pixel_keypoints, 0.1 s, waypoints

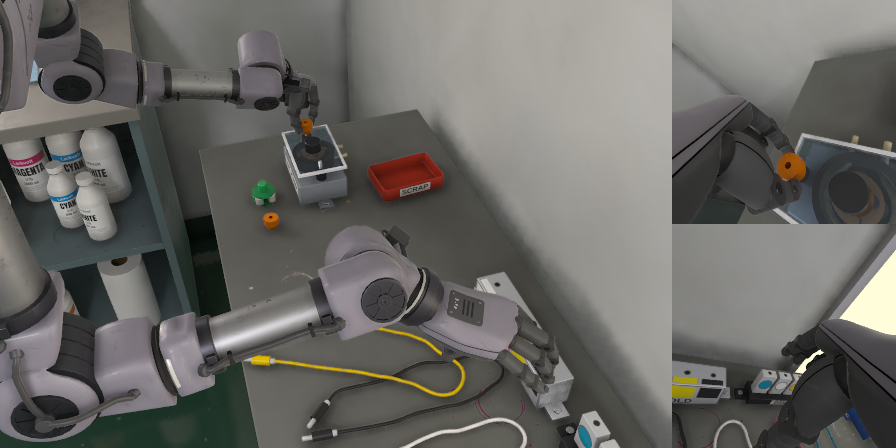R 193 156 803, 34 67 66, 92 -8 -39, 96, tips 15 -12 123, 26 105 124, 5 106 125, -16 106 122, -40 102 103. L -65 -206 1362, 5 76 65, -42 61 -67, 13, tips 14 -27 124, 22 -65 126, 5 -45 64, -12 -42 57, -28 -39 52. Base. Camera 838, -5 -75 -66

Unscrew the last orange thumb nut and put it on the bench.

R639602500611692500708691500 L463269498468352502467345496t503487497i499515496m500501501r500501500l500500501 B501500500
